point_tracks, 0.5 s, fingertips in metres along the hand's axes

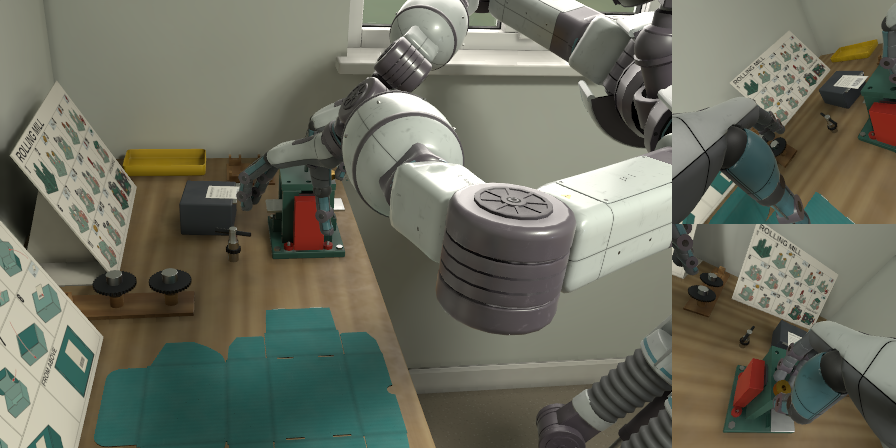R -12 -108 1451, -9 88 46, -97 -17 15, 15, tips 20 39 153, 34 76 154, 8 74 153. L -80 -21 1222, -18 84 50, 91 33 -23, 119, tips 21 13 152, 34 -129 154, 9 -130 155. Base. Camera 758, 5 -88 -47
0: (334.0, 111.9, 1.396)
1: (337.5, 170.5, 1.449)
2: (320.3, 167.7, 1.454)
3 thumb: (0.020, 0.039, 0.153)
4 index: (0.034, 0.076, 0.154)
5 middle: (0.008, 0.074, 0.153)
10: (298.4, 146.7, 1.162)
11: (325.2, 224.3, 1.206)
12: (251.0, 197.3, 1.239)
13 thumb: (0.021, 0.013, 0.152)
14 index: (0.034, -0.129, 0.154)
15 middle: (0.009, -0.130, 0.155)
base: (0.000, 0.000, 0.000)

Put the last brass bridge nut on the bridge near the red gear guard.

0: (332.3, 114.0, 1.395)
1: (331.2, 172.3, 1.447)
2: (324.8, 168.4, 1.461)
3 thumb: (0.023, 0.068, 0.142)
4 index: (0.032, 0.066, 0.151)
5 middle: (0.008, 0.060, 0.147)
10: (297.7, 147.6, 1.163)
11: (324.6, 225.1, 1.207)
12: (250.6, 198.2, 1.240)
13 thumb: (0.021, 0.012, 0.153)
14 index: (0.033, -0.130, 0.154)
